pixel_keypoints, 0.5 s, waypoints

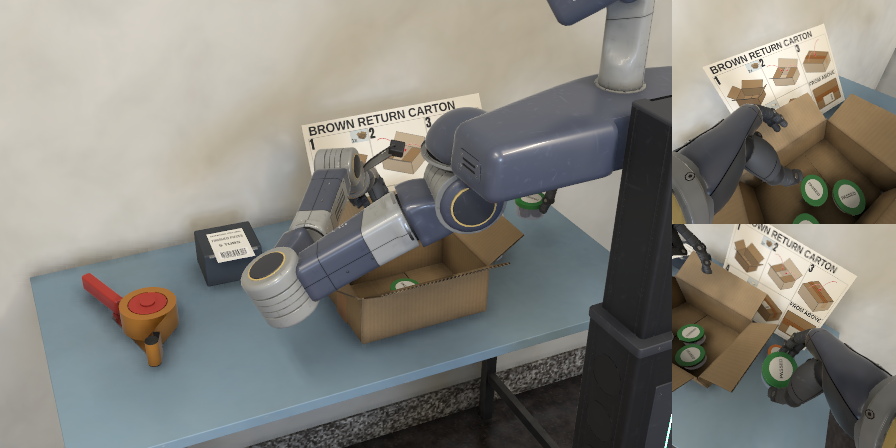R 382 -49 1778, -21 91 36, -47 -42 78, 54, tips 15 12 125, 24 82 125, 6 81 125, -10 42 56, -22 41 51. L 97 -25 1755, 46 69 56, 12 57 -81, 74, tips 15 -2 124, 24 -91 126, 6 -91 126, -10 -40 66, -21 -39 60. Base. Camera 1053, -2 -86 -51

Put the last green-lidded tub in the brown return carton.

R666328482656425487641407483t501517498i499490499m500492498r500500500l500500500 L471387517497480516495437517t499501500i500500500r500500500l500500500
